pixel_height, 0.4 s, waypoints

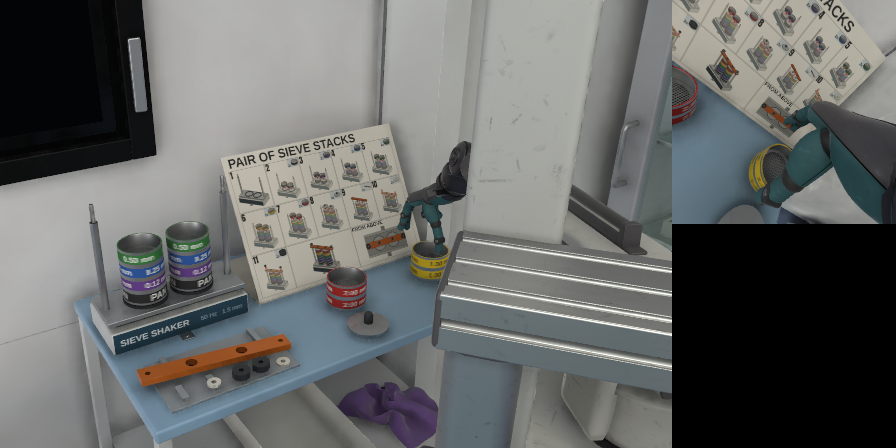R 190 713 1372, 0 100 0, -55 0 84, 93, tips 15 -10 122, 24 104 119, 6 105 123, -8 31 78, -18 32 70. Base. Camera 814, 1 45 89, 100 -2 0

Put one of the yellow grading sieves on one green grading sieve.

R432238087501499500500t500500500i500500500m500500500r500500499l500500500 B500500499
